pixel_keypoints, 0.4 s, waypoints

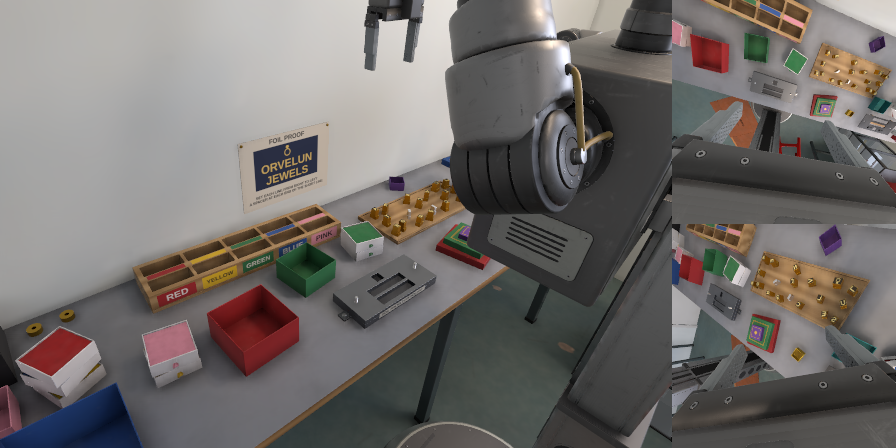R 494 -275 1231, -57 79 22, 12 -19 98, 110. L 107 -324 813, -5 83 55, 71 -36 60, 110. Base. Camera 703, 4 -83 -55

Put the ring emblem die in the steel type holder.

R654336533647395530622384520 L561151500 B500500500
